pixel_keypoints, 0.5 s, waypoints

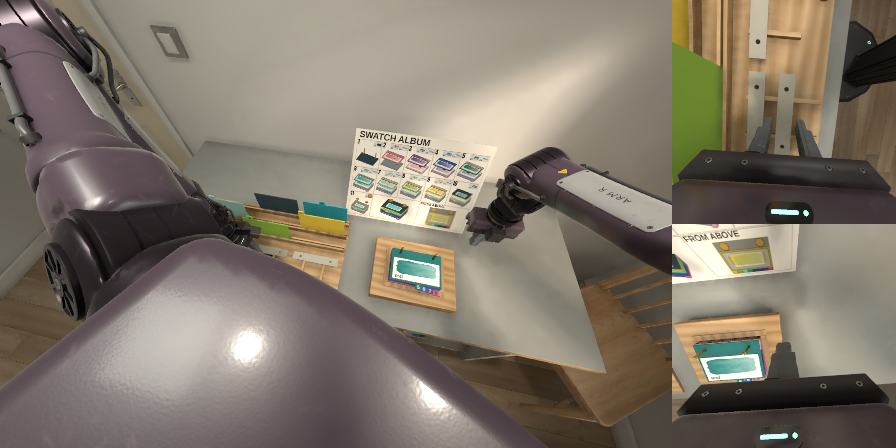R 385 47 675, 1 52 85, 98 17 -11, 0. L -249 103 750, 25 55 79, -21 83 -51, 33. Base. Head 39 58. Camera 753, 0 -53 -85

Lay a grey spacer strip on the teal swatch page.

R661489500 L401527536420566532425543531 B500500500
